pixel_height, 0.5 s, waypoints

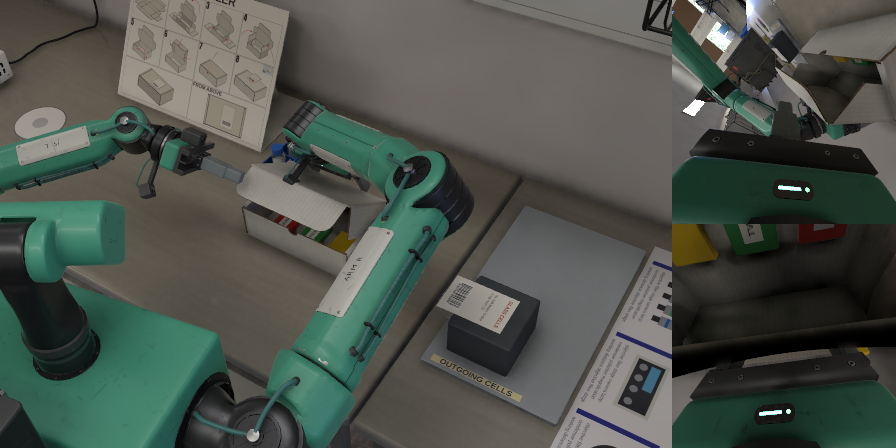R -52 1113 1205, 22 91 36, -85 0 52, 100. L -229 984 1079, 90 21 -39, 23 54 81, 0. Base. Camera 1177, -4 72 69, 100 5 0

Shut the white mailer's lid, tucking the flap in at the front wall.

R340176063500500500500 L262191144500499500500 B500500500
